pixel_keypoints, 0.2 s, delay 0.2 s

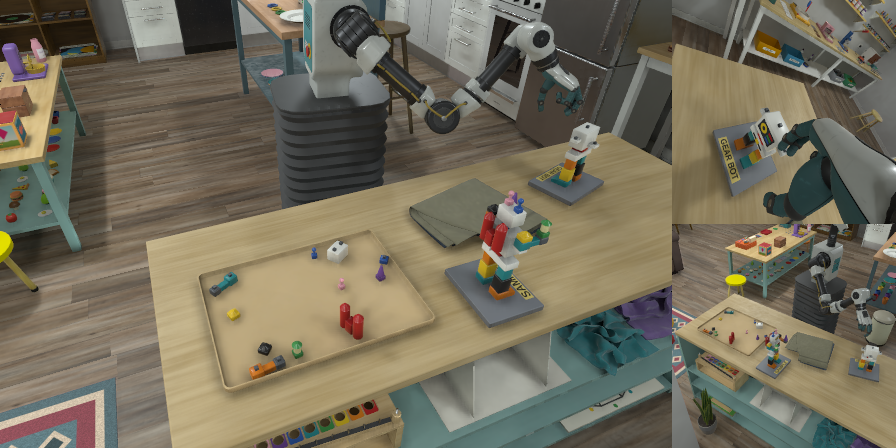R 631 -332 1345, 0 78 63, 97 16 -19, 57, tips 15 11 124, 24 82 125, 6 82 125, -10 40 66, -22 39 59. Base. Camera 833, -1 -79 -62

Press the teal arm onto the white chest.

R723264504698324501722326505t500500500i500500500m500500500r500500500l500500500 B500500500
